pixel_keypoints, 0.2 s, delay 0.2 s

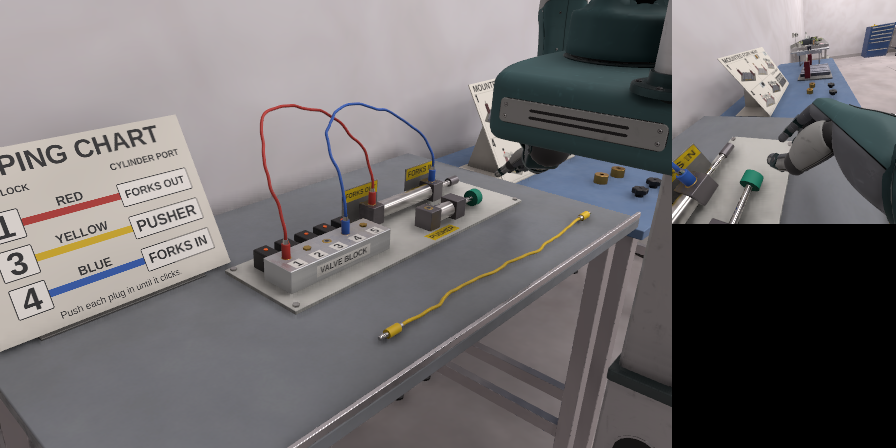R 380 -119 1379, -48 34 81, 78 -27 57, 13, tips 15 27 124, 15 67 125, 6 44 74. Base. Camera 1403, 1 -91 -41

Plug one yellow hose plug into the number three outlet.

R706385496662423497669419494t500500500i500500500m500500500 B500500501
